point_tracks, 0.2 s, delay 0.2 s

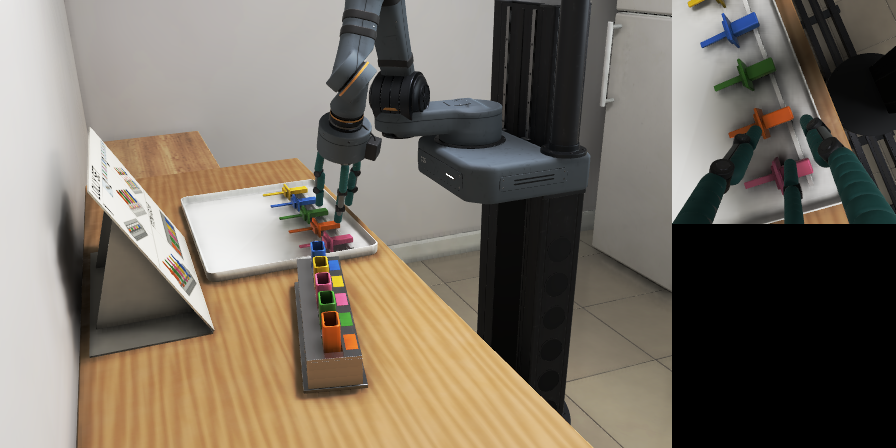R -1 -39 1426, -10 75 65, 78 -35 52, 55. Base. Camera 568, -4 -93 -37
0: (340.4, 156.4, 1.347)
1: (320.2, 210.1, 1.406)
2: (348.6, 197.7, 1.445)
base: (0.000, 0.000, 0.000)

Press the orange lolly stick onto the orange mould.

0: (333.1, 150.2, 1.393)
1: (316.9, 206.8, 1.437)
2: (349.2, 199.3, 1.466)
